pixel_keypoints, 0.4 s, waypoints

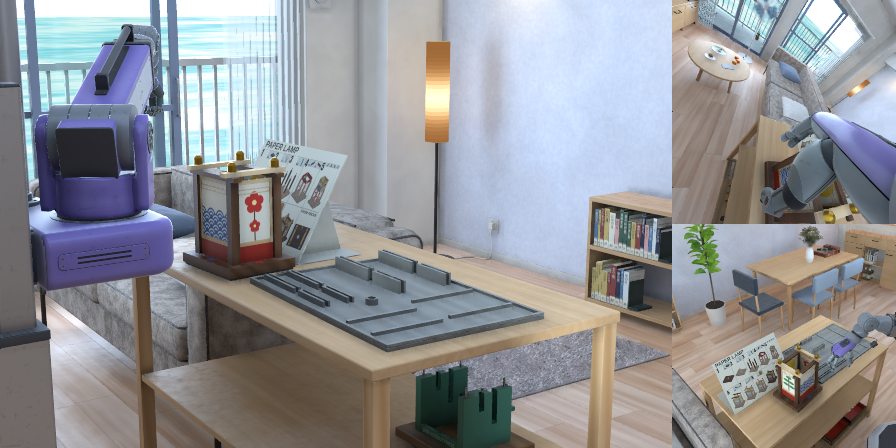R -446 -216 2264, -1 98 22, -13 -22 97, 70, tips 15 5 122, 23 90 123, 6 90 123, -8 31 78, -18 32 70. Base. Camera 1399, -1 -98 -21

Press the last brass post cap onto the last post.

done
